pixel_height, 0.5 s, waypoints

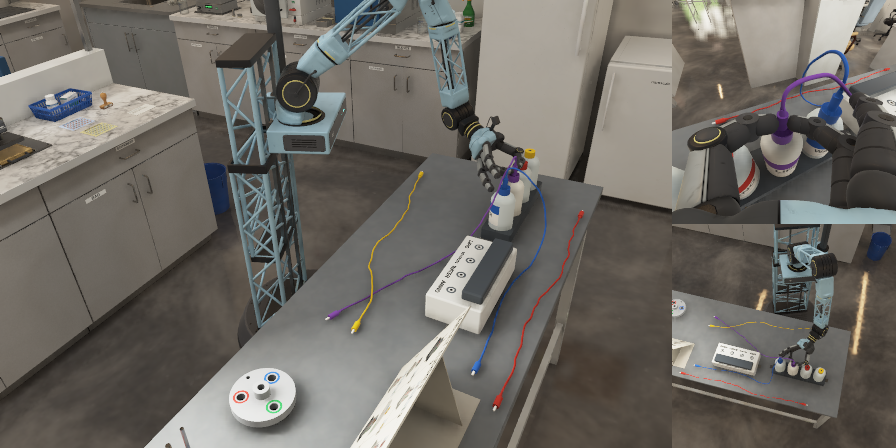R 499 851 1543, 51 36 -78, -85 2 -53, 9, tips 0 -19 159, 30 94 177, 0 14 163, -30 92 177. Base. Camera 1039, -3 55 83, 100 6 0

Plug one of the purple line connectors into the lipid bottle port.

R513169187500500500520t500491499i500525485m500510497r500524487 B500500499
